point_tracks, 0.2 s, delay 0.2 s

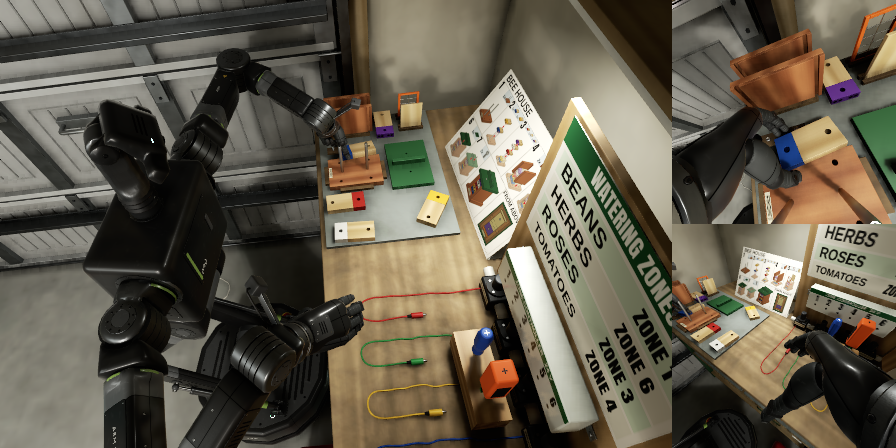R -24 166 817, -8 12 99, 94 -32 11, 96, tips 15 -12 123, 21 106 124, 4 106 125, -13 107 122, -28 104 102. L 27 -235 1344, 40 64 66, 19 65 -74, 66, tips 15 -6 124, 24 -86 126, 6 -87 125, -10 -41 66, -21 -39 60. Base. Camera 1015, -9 -57 -81
0: (325.8, 316.7, 0.698)
1: (293.0, 321.1, 0.810)
2: (350.9, 300.2, 0.823)
3: (0.015, -0.012, 0.123)
4: (0.021, 0.106, 0.124)
5: (0.004, 0.106, 0.125)
6: (-0.013, 0.107, 0.122)
7: (-0.028, 0.104, 0.102)
10: (327.9, 116.7, 1.265)
11: (346.6, 154.8, 1.313)
12: (340.9, 140.5, 1.376)
13: (0.015, -0.006, 0.124)
14: (0.024, -0.086, 0.126)
15: (0.006, -0.087, 0.125)
16: (-0.010, -0.041, 0.066)
17: (-0.021, -0.039, 0.060)
base: (0.000, 0.000, 0.000)

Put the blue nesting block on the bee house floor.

10: (328.0, 119.2, 1.270)
11: (346.6, 156.8, 1.319)
12: (341.1, 143.0, 1.380)
13: (0.015, -0.009, 0.124)
14: (0.024, -0.084, 0.126)
15: (0.006, -0.084, 0.125)
17: (-0.021, -0.040, 0.059)
